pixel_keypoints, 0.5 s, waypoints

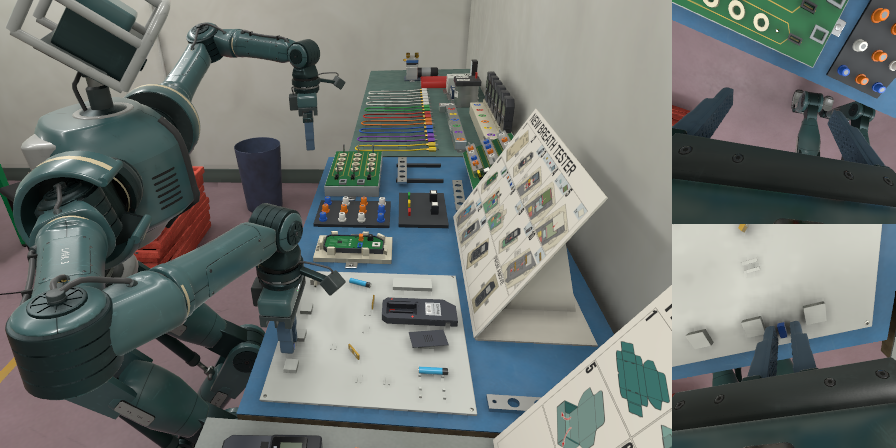R -76 187 789, 4 87 49, -13 49 -86, 16. L -67 -225 1273, 5 87 49, 6 48 -87, 110. Base. Camera 567, -5 -87 -49

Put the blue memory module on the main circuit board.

R445584504454665498451683507 L470301500 B500500500
